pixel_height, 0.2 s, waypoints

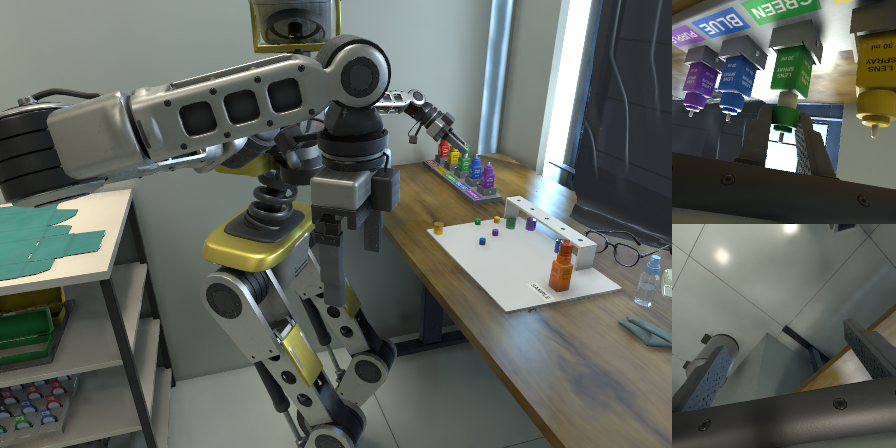R 12 282 471, 0 100 0, 38 0 92, 110. L 374 462 1447, 72 62 -30, 39 0 92, 24. Base. Camera 569, -2 44 90, 100 3 0

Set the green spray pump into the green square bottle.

R354264287 L463147106500500500478 B500500500
